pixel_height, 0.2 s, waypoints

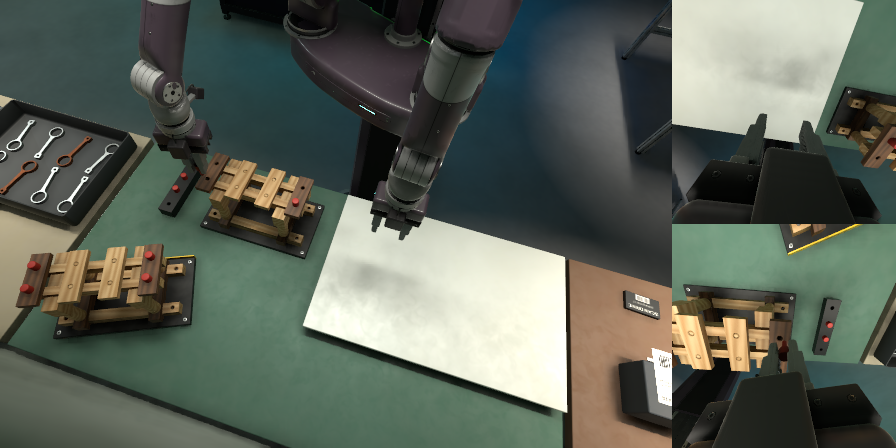R -277 643 485, 0 100 0, -100 0 4, 15. L 146 641 337, 0 100 0, -96 0 29, 48. Base. Camera 819, 5 88 47, 100 -5 0

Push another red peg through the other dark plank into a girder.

R200166174500500500495 L388227179 B500500500
